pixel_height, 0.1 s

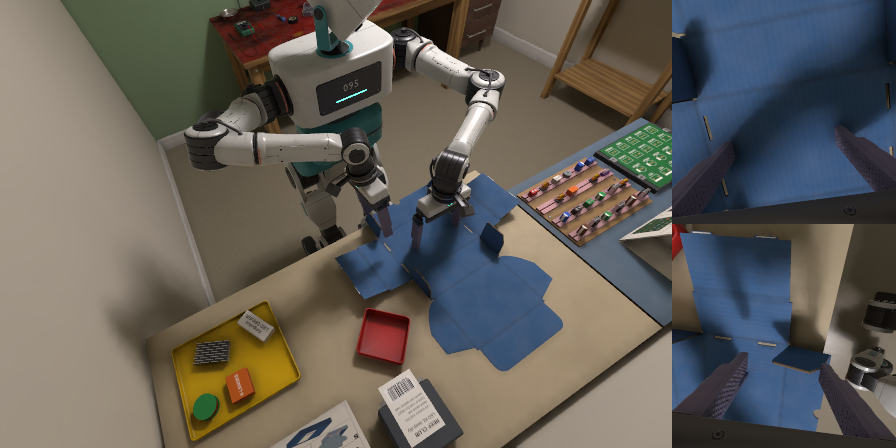R 35 737 543, 18 98 -4, -47 12 88, 91. L 199 809 539, 0 100 -1, -87 0 -49, 128. Base. Camera 824, -8 80 59, 99 10 0

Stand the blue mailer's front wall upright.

R384227094502500501499 L434234004500500500501 B500500500
